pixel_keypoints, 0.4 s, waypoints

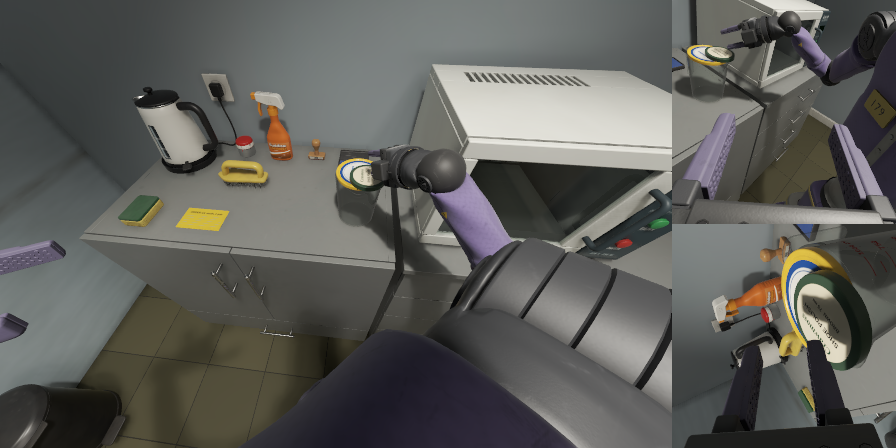R 84 -128 474, -36 -31 88, 19 90 39, 32. L -250 50 178, 89 -30 34, 45 59 -67, 68. Camera 1358, 0 -63 -77

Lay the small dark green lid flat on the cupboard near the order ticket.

R589484529550420460548453492 L067709497154669498209538498
